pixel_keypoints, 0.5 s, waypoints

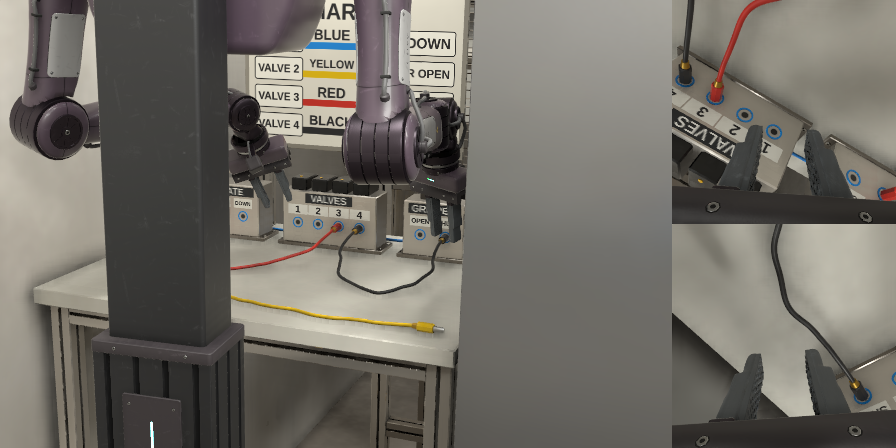R 191 13 1579, 12 90 42, -65 -25 72, 34. L -114 -51 1736, 30 72 62, -95 29 12, 34. Base. Camera 478, 1 -97 -24

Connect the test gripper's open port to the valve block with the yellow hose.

R600426462616534450602522458 L373415460384494462409473470 B500500500
